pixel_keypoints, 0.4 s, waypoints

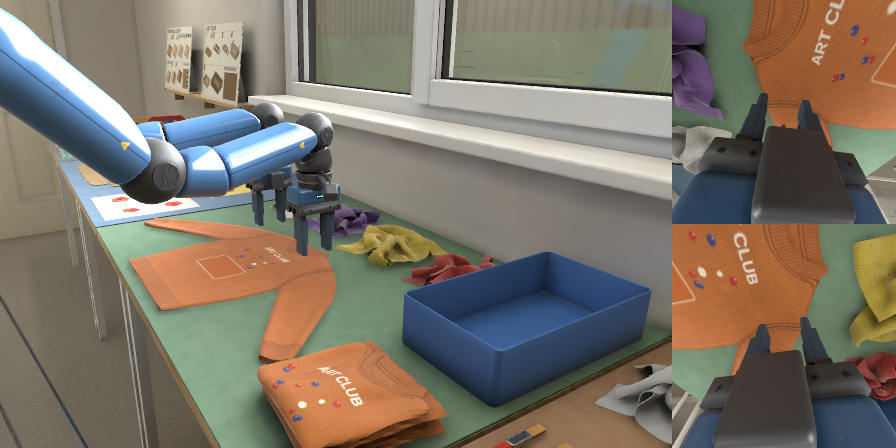R -43 43 1061, 0 95 31, 84 -16 51, 45. L -152 -15 1231, -1 95 32, -84 17 -51, 45. Base. Camera 1209, 0 -95 -32

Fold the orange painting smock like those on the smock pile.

R479470514465560514493550514 L434436513424514513449507512 B500500500
